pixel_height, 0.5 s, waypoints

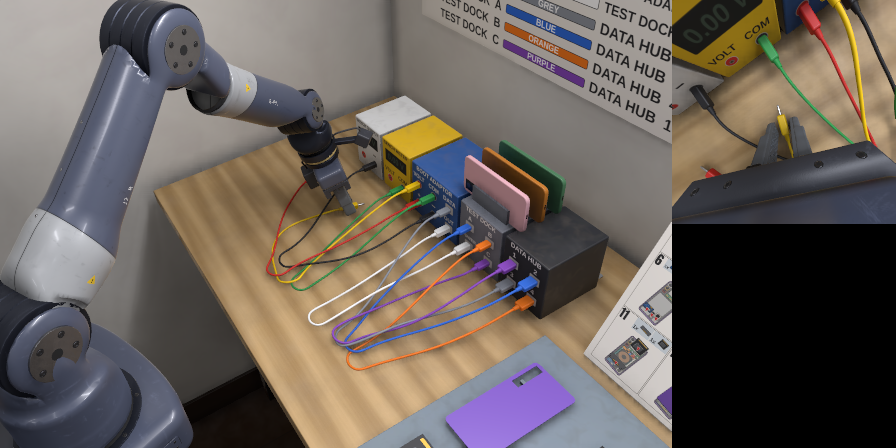R -50 756 918, 28 96 6, 23 -1 -97, 20. Camera 771, -6 66 75, 100 9 0

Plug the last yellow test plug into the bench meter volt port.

R346203013500500500480
